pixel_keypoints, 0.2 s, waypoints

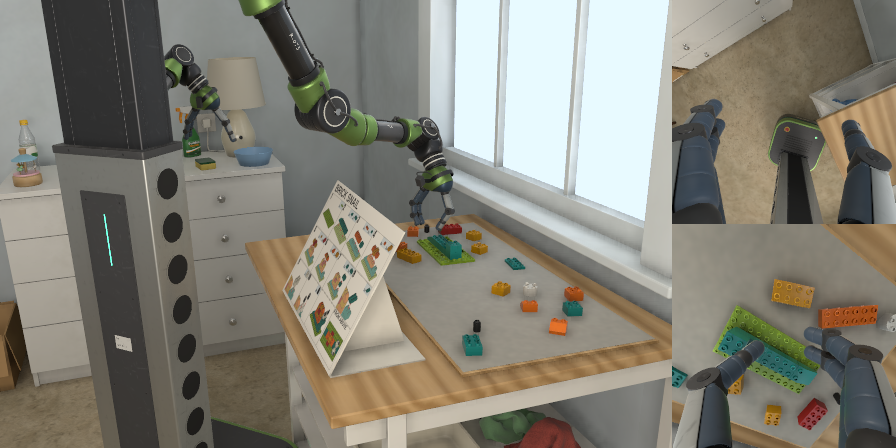R 250 -5 1745, -14 97 22, -77 -24 60, 44, tips 0 -31 146, 12 30 147, -12 30 147. L -382 -268 1973, 3 87 50, 96 11 -25, 126, tips 0 75 145, 12 -74 147, -12 -74 147. Base. Camera 634, -4 -95 -30

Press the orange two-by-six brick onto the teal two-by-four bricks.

R583432505582503506572489521t500500500i500500500m500500500 L369310500396369500352364500 B500500500
